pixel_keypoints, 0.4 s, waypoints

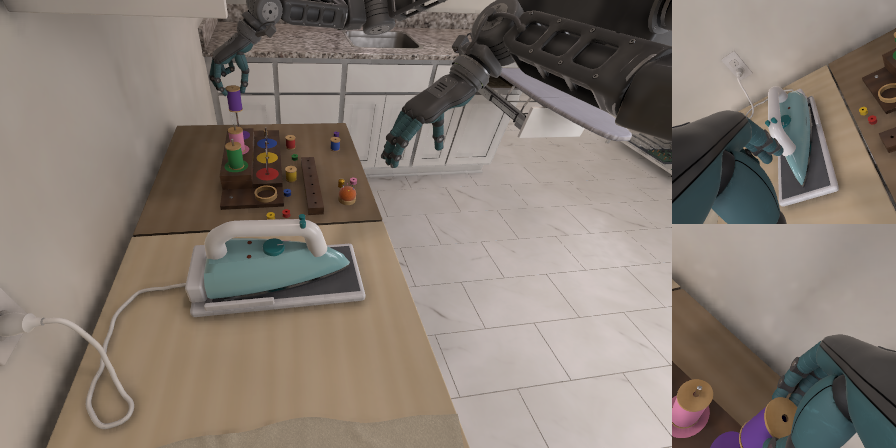R -287 -375 927, -7 74 67, -94 18 -29, 32, tips 15 23 124, 24 70 125, 7 71 125, -10 43 56. L 147 -140 626, -6 73 68, 91 -24 34, 96, tips 15 12 123, 21 -106 124, 4 -106 125, -13 -107 122. Base. Camera 567, 6 -73 -68

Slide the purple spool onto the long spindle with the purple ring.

R390231505404301502390302507t501508499i499496499m500495498r500500500 L593291500 B500500500
